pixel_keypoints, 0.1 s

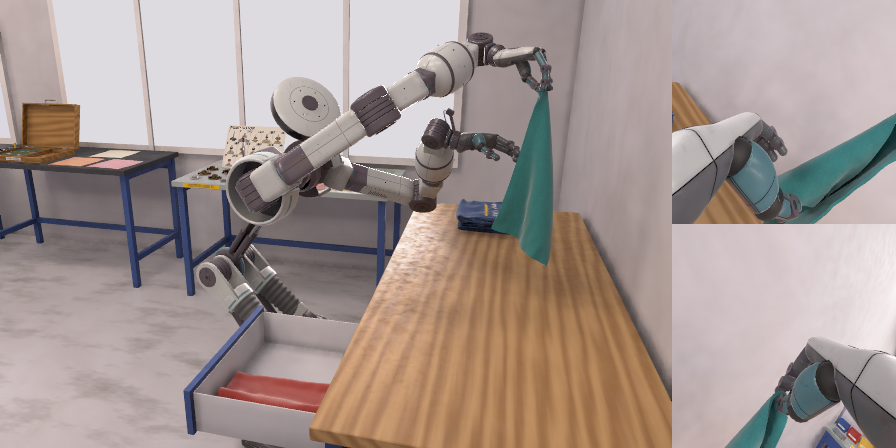R 605 -401 1624, 36 90 -24, 47 -40 -79, 0, tips 21 47 154, 30 67 156, 5 64 154. L 551 -223 1809, 46 55 -70, -88 15 -46, 68, tips 22 -14 153, 30 -102 155, 6 -102 155. Base. Camera 1587, 0 -95 -31

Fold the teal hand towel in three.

R687243500t505538483i499472487m501488494 L644372500658398501676394499t500500500i500500500m500500500 B500500500
